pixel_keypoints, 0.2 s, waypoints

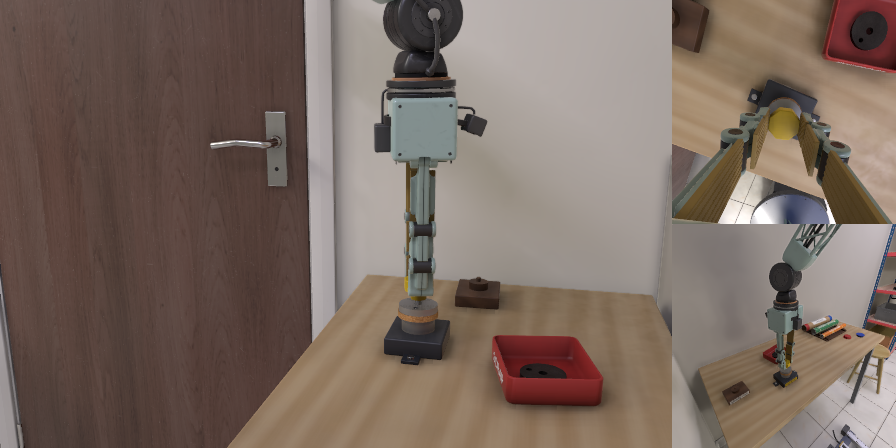R 115 67 946, 2 97 23, -2 23 -97, 39. Camera 391, -1 -97 -23

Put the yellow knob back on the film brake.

R582448501579566496583583506
